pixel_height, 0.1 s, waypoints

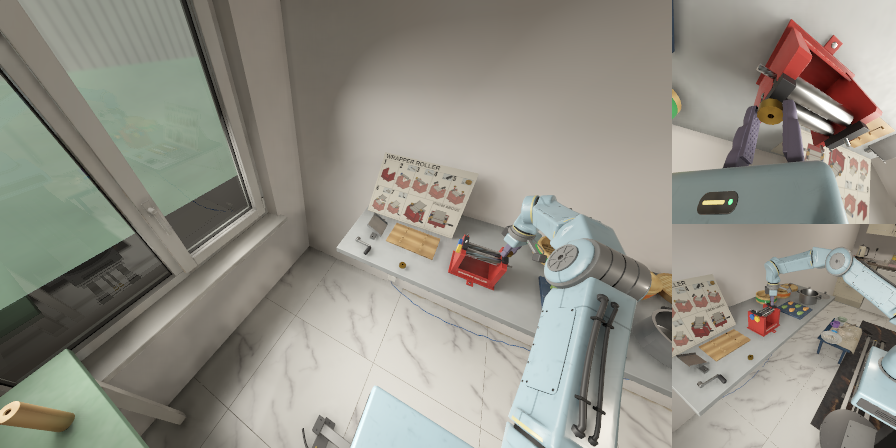R 595 603 510, 1 100 0, -96 0 -28, 27. Base. Camera 748, 0 67 74, 100 0 0

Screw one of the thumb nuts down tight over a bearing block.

R503250145501600500495 B500500500
